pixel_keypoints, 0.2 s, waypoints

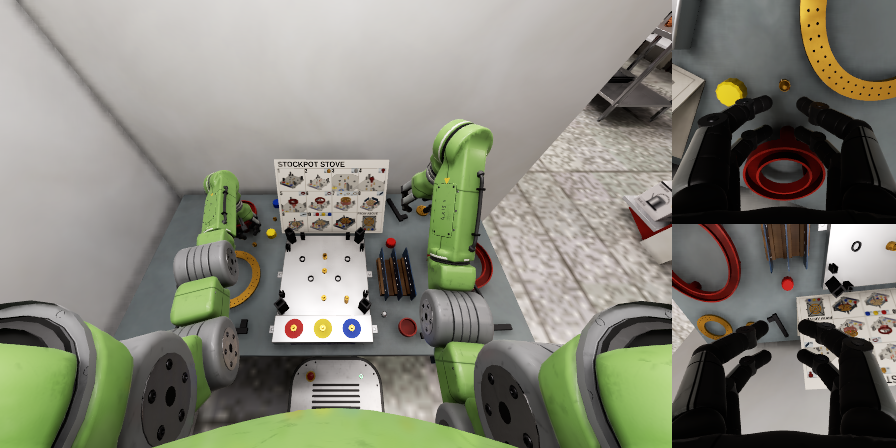R 231 -58 655, 2 32 95, -100 -6 4, 30, tips 18 -23 146, 18 23 147, -18 23 147, -18 -23 147. L -339 29 894, 0 57 82, -87 41 -29, 24, tips 18 20 146, 18 -20 147, -18 -20 147, -18 20 146. Base. Head 0 55. Camera 825, 0 -57 -82

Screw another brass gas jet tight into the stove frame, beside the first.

R596437500590468500569467501t500500501i500500500m500500500r500500500 L403486516406518512420509516t500503501i500497500m500497500r500503501 B500500500
